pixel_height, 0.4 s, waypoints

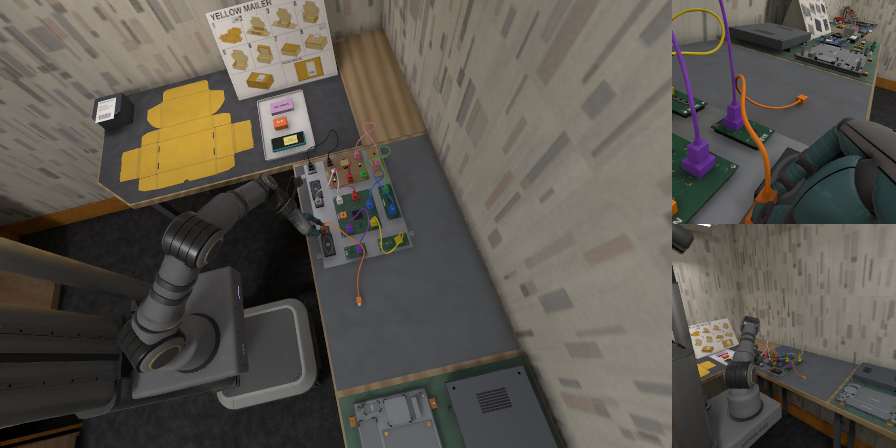R -149 862 359, 57 81 13, 28 -4 -96, 2, tips 15 28 104, 13 48 106, 6 37 53. Base. Camera 903, -11 91 39, 99 12 0

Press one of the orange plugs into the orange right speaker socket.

R321228035493498499498t499530484i507467479m500500500 B500500500
